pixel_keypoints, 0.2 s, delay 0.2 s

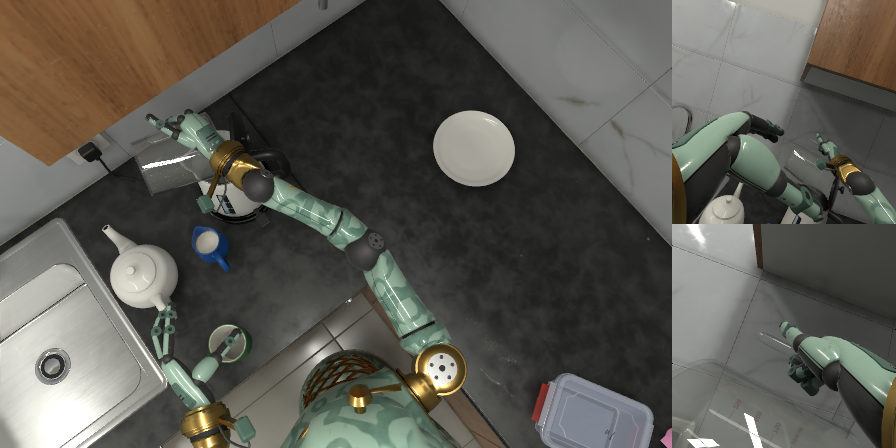R -291 -167 889, -77 -18 61, -23 -82 -53, 0, tips 55 80 67, 19 38 52, 4 39 47. L -189 140 722, 25 -81 52, 90 39 18, 81, tips 13 10 103, 18 -89 104, 3 -89 105. Camera 1191, 0 -24 -97

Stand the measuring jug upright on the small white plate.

R380358501338358498334342499t499500501i500501495m500503497 L331772500
